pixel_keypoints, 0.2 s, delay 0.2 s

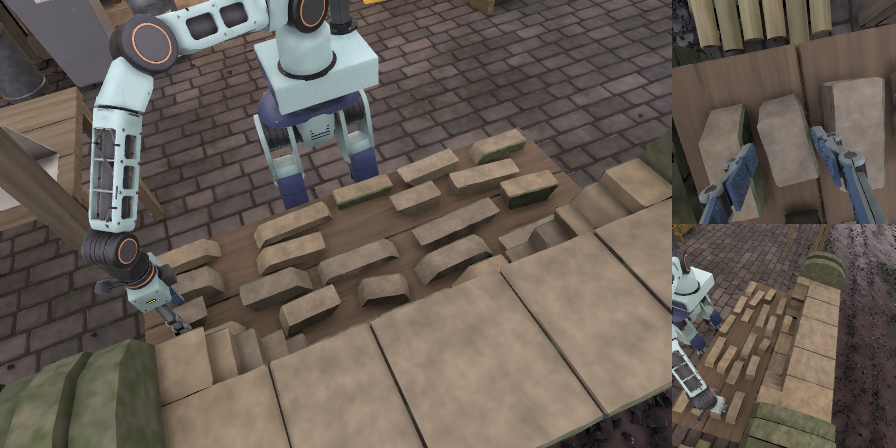R -365 206 918, 10 58 81, -43 -71 56, 68. Base. Camera 919, -10 -57 -81

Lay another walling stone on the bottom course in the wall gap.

R327606533353662530346616528 B500500500
